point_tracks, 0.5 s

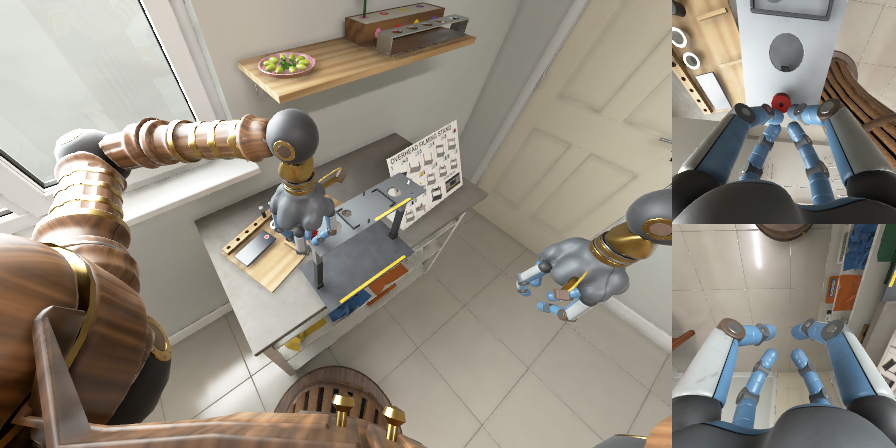R 482 163 576, 0 61 79, 19 -78 60, 38, tips 0 -29 179, 28 0 179, 0 29 178, -28 0 179. L -72 39 606, -1 62 78, 100 5 -2, 21, tips 0 20 178, 12 -2 175, 0 -20 178, -20 0 179. Base. Camera 804, 0 -61 -79
0: (580.0, 268.3, 0.481)
1: (543.7, 304.1, 0.558)
2: (536.0, 280.8, 0.593)
3: (0.000, -0.029, 0.179)
4: (0.028, 0.000, 0.179)
5: (0.000, 0.029, 0.178)
6: (-0.028, 0.000, 0.179)
10: (301.6, 205.9, 0.512)
11: (314.4, 239.1, 0.606)
12: (297.9, 238.2, 0.607)
13: (0.000, 0.020, 0.178)
14: (0.012, -0.002, 0.175)
15: (0.000, -0.020, 0.178)
16: (-0.020, 0.000, 0.179)
base: (0.000, 0.000, 0.000)

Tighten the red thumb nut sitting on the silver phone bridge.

0: (580.1, 267.7, 0.484)
1: (543.9, 303.5, 0.561)
2: (536.2, 280.3, 0.596)
4: (0.029, 0.000, 0.178)
5: (0.000, 0.028, 0.178)
6: (-0.028, 0.000, 0.178)
10: (305.6, 204.5, 0.518)
11: (323.2, 237.6, 0.612)
12: (296.6, 236.3, 0.614)
13: (0.000, 0.033, 0.179)
14: (0.056, 0.021, 0.181)
15: (0.000, -0.033, 0.178)
16: (-0.032, 0.000, 0.179)
base: (0.001, 0.000, -0.002)
